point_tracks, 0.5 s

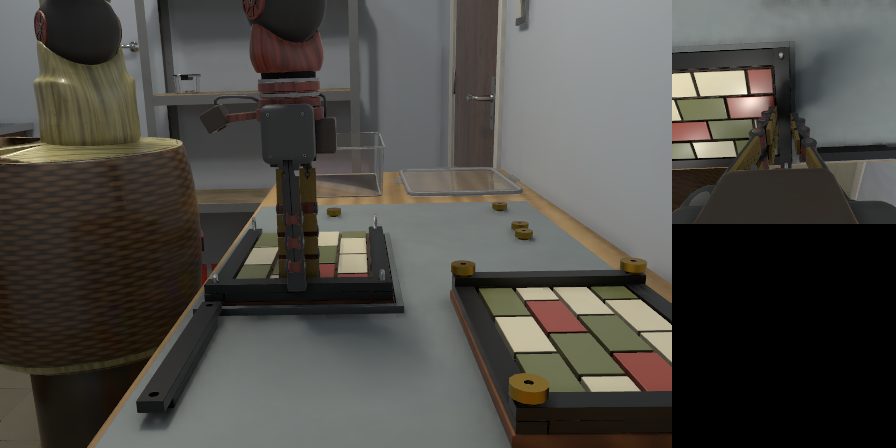R -42 49 679, 3 97 23, -3 23 -97, 20. Camera 268, -3 -97 -24
0: (291.6, 158.8, 0.651)
1: (298.4, 261.9, 0.699)
2: (295.0, 272.9, 0.660)

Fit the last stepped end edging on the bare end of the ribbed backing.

0: (291.3, 159.3, 0.652)
1: (298.9, 260.4, 0.706)
2: (294.2, 275.6, 0.653)
